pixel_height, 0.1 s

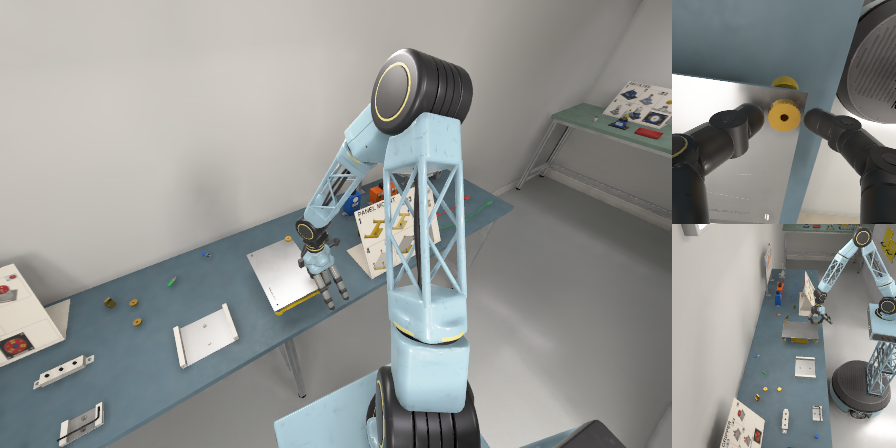R -67 805 579, 0 100 0, 61 0 -79, 32, tips 0 -29 175, 30 124 157, 0 27 178, -30 124 157. Base. Camera 928, 0 67 74, 100 0 0

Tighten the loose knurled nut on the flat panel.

R317278124500489500499t500500500i500500500m500500500r500500500
